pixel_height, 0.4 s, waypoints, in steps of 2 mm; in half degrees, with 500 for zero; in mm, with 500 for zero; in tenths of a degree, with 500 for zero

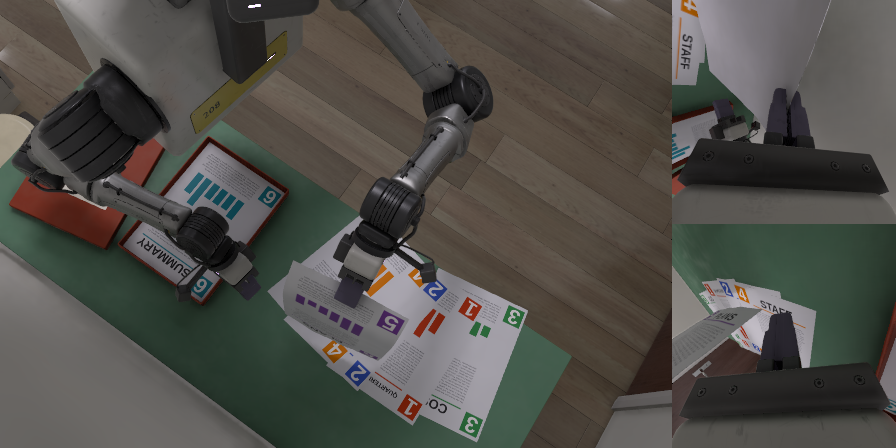R -99 1295 279, 45 79 -42, -58 62 53, 0. L 79 1063 221, -32 70 -64, -32 -71 -62, 2. Base. Camera 2161, 5 95 31, 100 -6 0

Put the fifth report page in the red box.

R249288433500500500501 L305329550501495500498 B500500500
